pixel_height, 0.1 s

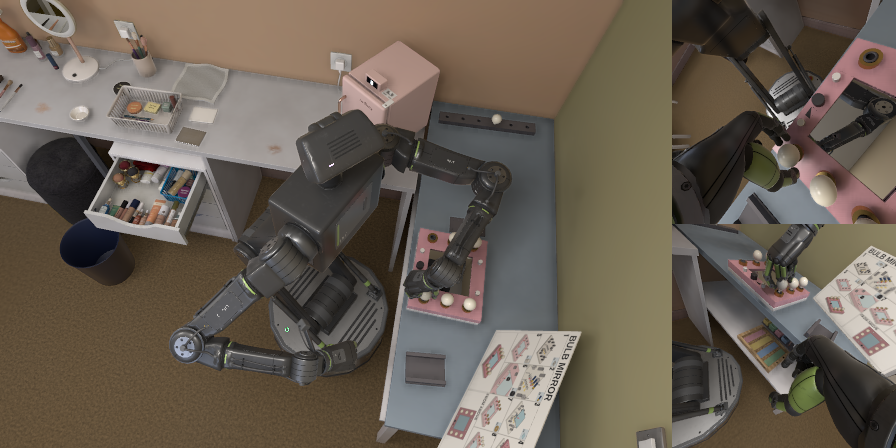R 14 1376 358, -3 96 27, 97 -3 22, 26, tips 15 18 124, 15 75 126, 6 43 74, -10 40 66, -21 39 59. L 269 1352 524, 32 93 -18, 80 -36 -48, 43, tips 15 -18 124, 24 -76 126, 7 -76 125, -10 -40 64, -21 -39 57. Base. Camera 1441, 0 87 49, 100 0 0

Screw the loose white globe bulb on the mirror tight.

R340348065500500500499t500500500i500500500m500500500r500500500l499500500 L424292088499447500500t500501500i500500500m500500500r500500502l500500501 B500500500
